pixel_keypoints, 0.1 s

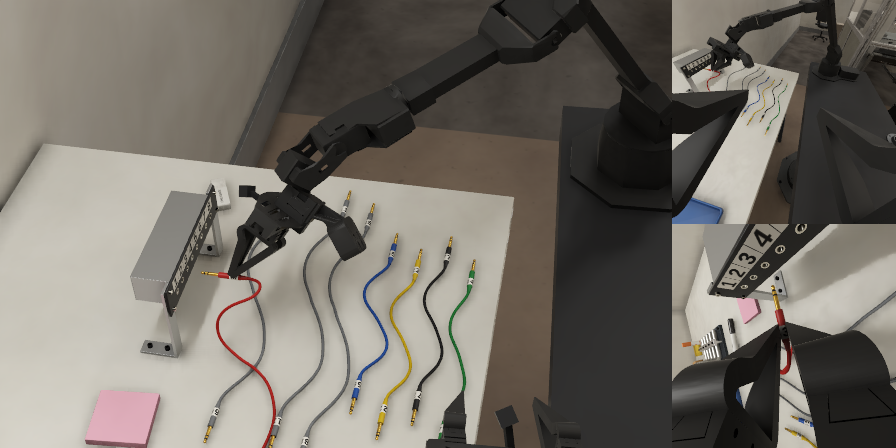R -124 59 1431, -57 78 24, 22 -14 97, 6. L 150 170 1031, 0 -44 90, 99 10 4, 66. Camera 1130, -5 -72 -70

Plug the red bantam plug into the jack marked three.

R454456502398567503403564499 L679881500707780500615768500
